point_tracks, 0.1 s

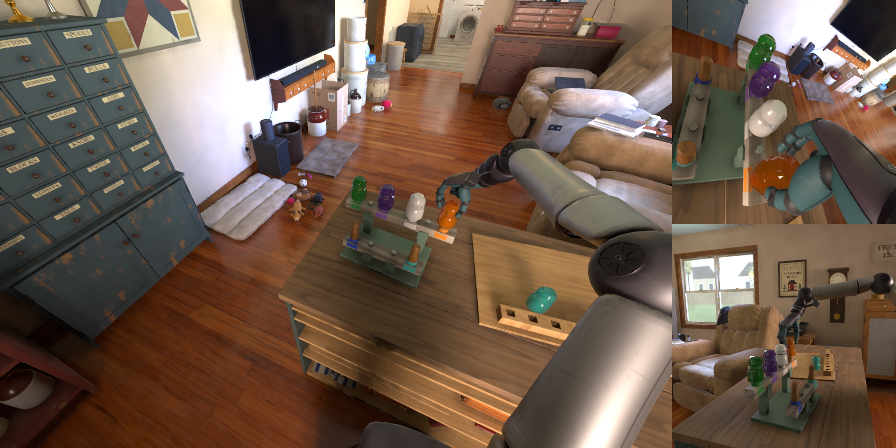R 336 -47 775, 3 75 66, -49 -56 67, 47, tips 16 15 124, 23 77 126, 6 77 125, -10 40 66, -22 39 59. Base. Camera 734, 0 -72 -69
0: (460.6, 170.9, 0.696)
1: (457.9, 213.0, 0.753)
2: (440.3, 201.2, 0.797)
3: (0.016, 0.015, 0.124)
4: (0.023, 0.077, 0.126)
5: (0.006, 0.077, 0.125)
6: (-0.010, 0.040, 0.066)
7: (-0.022, 0.039, 0.059)
base: (0.000, 0.000, 0.000)

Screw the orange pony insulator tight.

0: (462.8, 171.0, 0.694)
1: (460.6, 210.9, 0.759)
2: (439.8, 202.7, 0.789)
3: (0.015, 0.015, 0.124)
4: (0.023, 0.071, 0.126)
5: (0.006, 0.072, 0.125)
6: (-0.010, 0.041, 0.066)
7: (-0.021, 0.039, 0.060)
